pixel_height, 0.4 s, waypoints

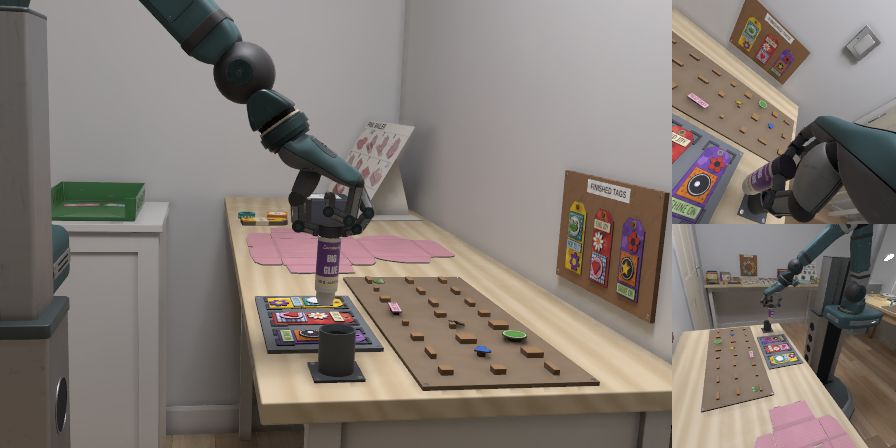R 0 187 961, 0 100 0, 100 0 -5, 14, tips 17 27 107, 17 66 108, 6 45 63. Base. Camera 343, 1 17 99, 100 -4 0

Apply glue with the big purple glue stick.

R341256144499512500486t500507497i501493497m500500500 B500500500
